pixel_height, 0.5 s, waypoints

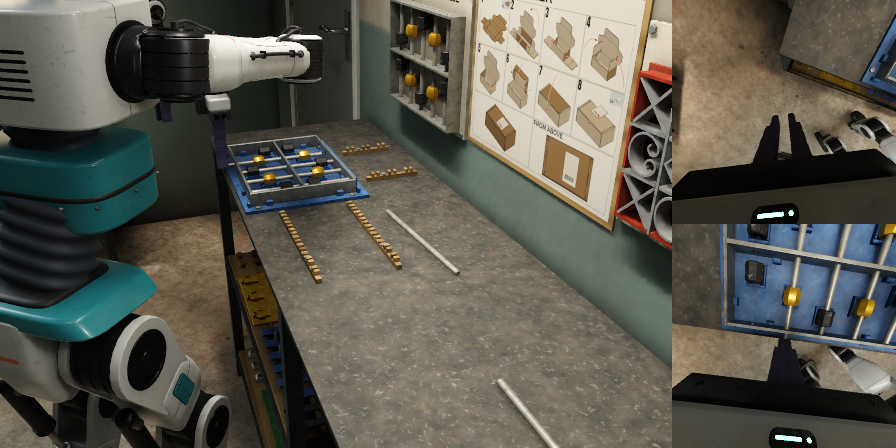R -273 521 1421, 0 100 0, 29 0 -96, 0. L -452 470 1637, 0 100 0, 70 0 -71, 17. Base. Camera 552, -1 43 90, 100 2 0

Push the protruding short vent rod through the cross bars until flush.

R228161030500500500500 L163115082
